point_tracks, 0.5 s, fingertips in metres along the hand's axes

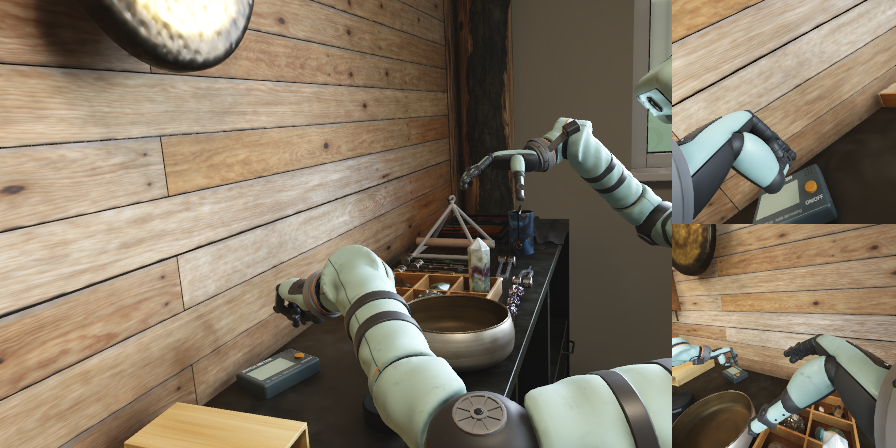R 279 -63 959, -45 75 -49, -88 -28 38, 81, tips 13 -10 103, 18 89 104, 3 90 105. L -61 151 821, -11 75 65, 79 46 -40, 0, tips 18 -38 67, 14 -40 105, 5 -36 63. Camera 372, -8 -98 -18
0: (510.5, 142.3, 1.018)
1: (519.8, 194.9, 0.940)
2: (463.9, 180.6, 0.978)
3 thumb: (0.013, -0.010, 0.103)
4 index: (0.018, 0.089, 0.104)
5 middle: (0.003, 0.090, 0.105)
10: (300.4, 267.3, 0.743)
11: (300.0, 325.3, 0.817)
12: (290.0, 318.3, 0.825)
13 thumb: (0.018, -0.038, 0.067)
14 index: (0.014, -0.040, 0.105)
15 middle: (0.005, -0.036, 0.063)

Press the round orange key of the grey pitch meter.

0: (510.5, 142.4, 1.018)
1: (519.7, 195.0, 0.940)
2: (463.8, 180.7, 0.978)
10: (300.4, 275.6, 0.745)
11: (300.1, 332.7, 0.819)
12: (290.2, 325.7, 0.827)
13 thumb: (0.018, -0.037, 0.067)
